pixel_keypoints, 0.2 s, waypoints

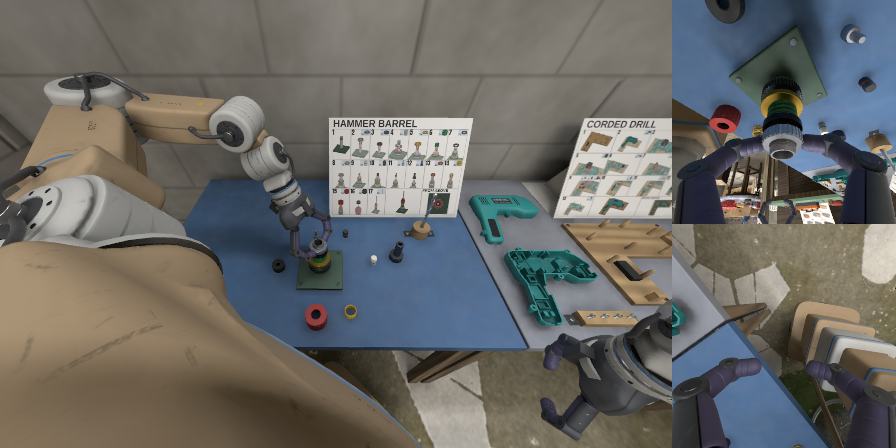R 336 259 361, 0 67 74, -58 60 -55, 46, tips 0 -32 130, 0 31 131. L -36 59 538, 41 77 50, 51 -64 58, 35, tips 0 25 130, 0 -27 130. Base. Head 43 48. Camera 541, 0 -67 -74

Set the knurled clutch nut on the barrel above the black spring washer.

R774717500708711497705766504t500500500i500500500 L459475500491522504477549496t500505501i500496501 E499500
